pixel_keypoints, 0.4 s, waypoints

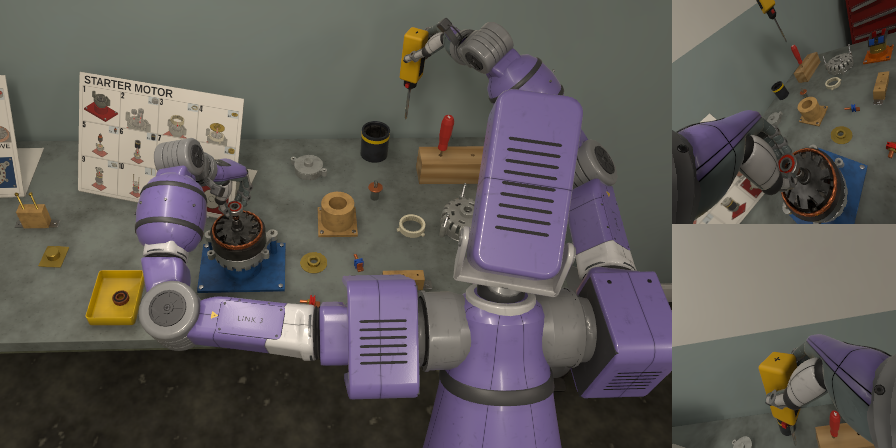R 166 -357 1327, -65 25 71, 30 -78 55, 34, tips 24 28 127, 21 79 127, 3 75 128, -13 71 123. L -212 -39 1322, -2 68 73, -55 60 -58, 27, tips 15 -25 124, 24 -67 126, 6 -67 125, -10 -43 56. Base. Camera 1151, 2 -68 -73

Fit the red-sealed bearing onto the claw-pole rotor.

R623205500575254503579236497t495540484i500484498m501486497r501489498 L393410504394480507403468500t502478493i498514496m500509496r500500500 B500500500
